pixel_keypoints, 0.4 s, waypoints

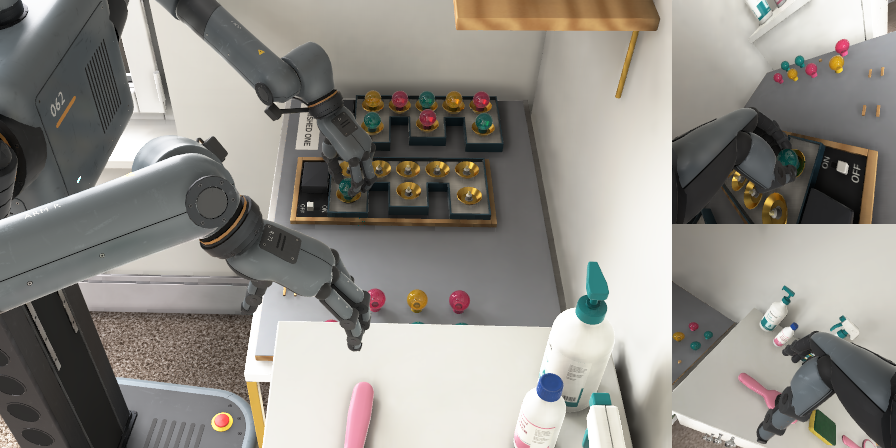R -35 92 871, 1 70 71, 99 10 -11, 96, tips 17 -13 122, 29 106 123, 6 107 125, -18 107 121. L 20 -75 1466, 3 70 72, -74 -47 49, 23, tips 17 -28 123, 25 -67 124, 6 -67 124, -13 -42 57. Camera 1850, -3 -70 -72

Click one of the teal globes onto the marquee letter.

R462511500415618500520635500t500500500i500500500m500500500r500500500 L508367505504438503516449507t504479494i499511497m500511496r500500499
